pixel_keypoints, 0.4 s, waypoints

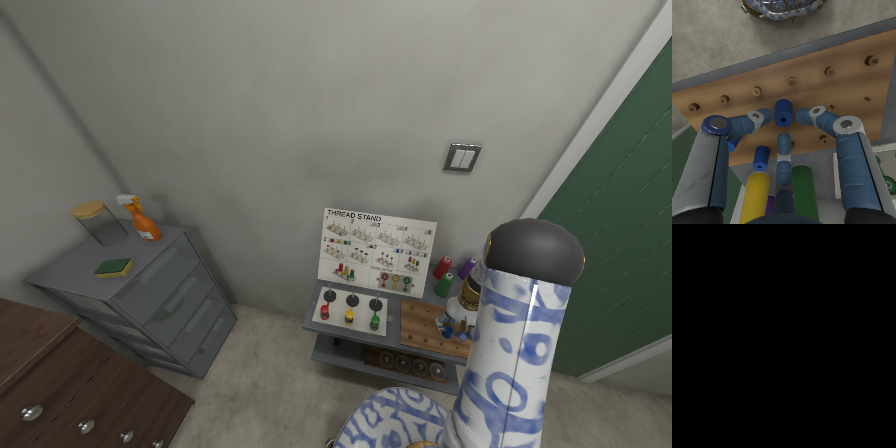R 374 336 727, 0 77 64, -55 -54 64, 30, tips 0 -23 145, 20 12 145, -19 11 145. Base. Camera 785, 0 -76 -65

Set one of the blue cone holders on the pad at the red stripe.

R625628519619668513604645521t500498501i502501502m497502502
